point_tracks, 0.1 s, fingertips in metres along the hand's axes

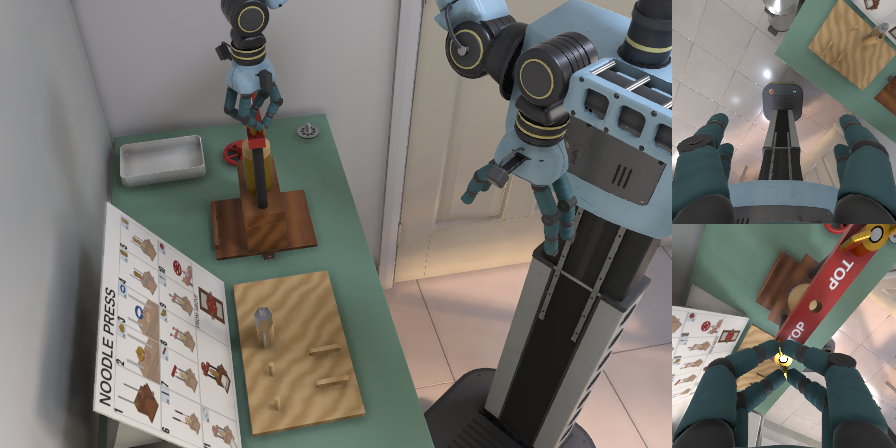R -153 -194 1243, -1 72 70, 71 -48 51, 0, tips 18 -11 127, 19 4 126, -19 9 128, -19 -6 126. L 241 -15 881, 0 71 71, -70 -50 50, 112, tips 19 66 131, 19 -66 131, -19 -66 131, -19 66 131. Base. Camera 1083, 1 -71 -71
0: (248.8, 63.5, 1.159)
1: (249.8, 122.1, 1.237)
2: (258.0, 117.8, 1.248)
3 thumb: (0.018, -0.011, 0.127)
4 index: (0.019, 0.004, 0.126)
5 middle: (-0.019, 0.009, 0.128)
6 ring: (-0.019, -0.006, 0.126)
10: (535.4, 140.6, 0.796)
11: (475.7, 188.5, 0.914)
12: (558.7, 237.4, 0.848)
13 thumb: (0.019, 0.066, 0.131)
14 index: (0.019, -0.066, 0.131)
15 middle: (-0.019, -0.066, 0.131)
16 ring: (-0.019, 0.066, 0.131)
base: (0.000, 0.000, 0.000)

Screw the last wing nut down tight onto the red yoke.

0: (249.0, 63.5, 1.159)
1: (249.4, 121.8, 1.238)
2: (258.8, 118.0, 1.247)
3 thumb: (0.018, -0.013, 0.127)
4 index: (0.019, 0.006, 0.126)
5 middle: (-0.019, 0.011, 0.128)
6 ring: (-0.019, -0.008, 0.126)
10: (535.5, 140.7, 0.796)
11: (475.8, 188.5, 0.914)
12: (558.7, 237.6, 0.848)
